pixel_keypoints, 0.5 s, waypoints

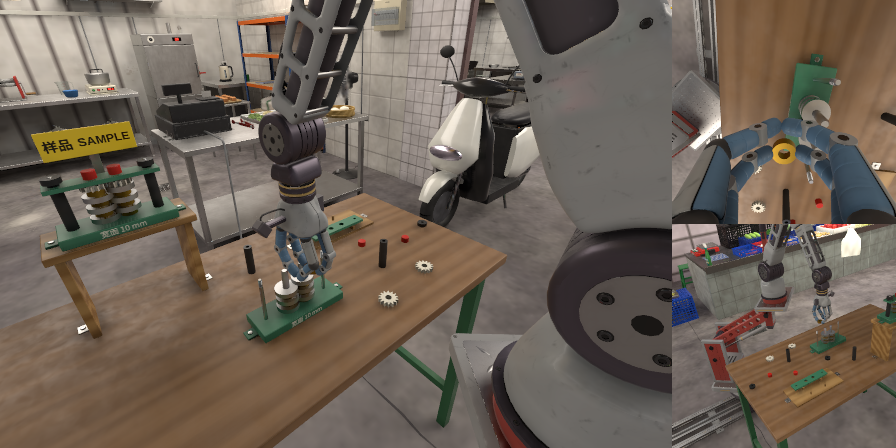R -58 84 619, 3 87 49, -75 -31 59, 0, tips 19 -9 142, 18 5 141, -18 20 146, -18 -20 146. Base. Camera 516, -2 -87 -49

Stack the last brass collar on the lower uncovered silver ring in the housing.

R431473527442559523437552526t500501500i500499500m500482493r500517494
